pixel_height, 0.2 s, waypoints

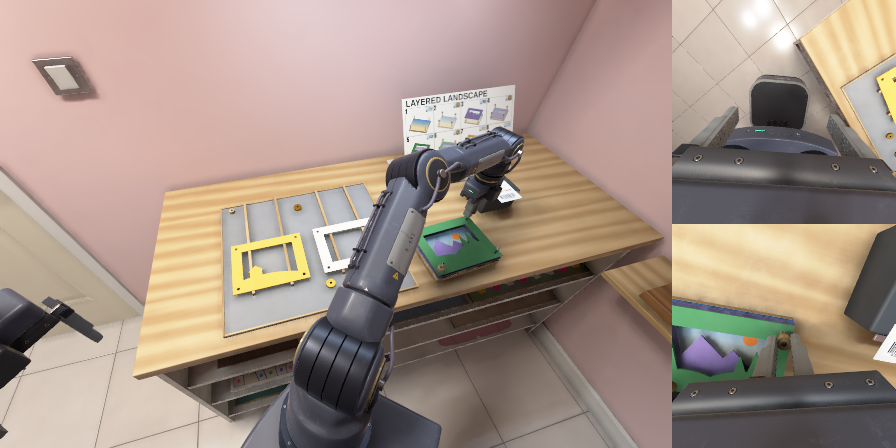R 396 615 608, 0 100 0, 83 0 56, 16. L -362 400 104, 0 100 0, 43 0 90, 110. Base. Head -64 48. Camera 692, 0 74 67, 100 0 0

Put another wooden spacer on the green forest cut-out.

R468213062500500500484 L045376292500500500500 B500500500 E501500
